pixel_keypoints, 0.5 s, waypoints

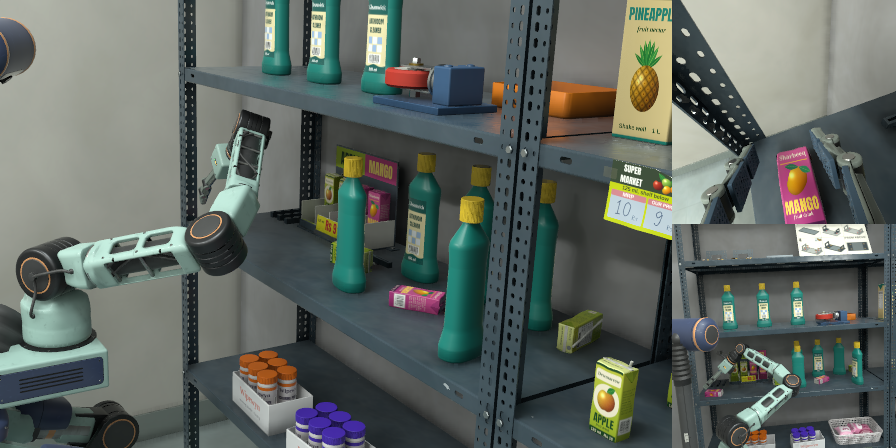R -276 -70 2023, -35 47 81, 90 -9 44, 66. Base. Camera 532, 3 -97 -25

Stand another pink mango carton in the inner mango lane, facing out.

R394434514368486508402482507
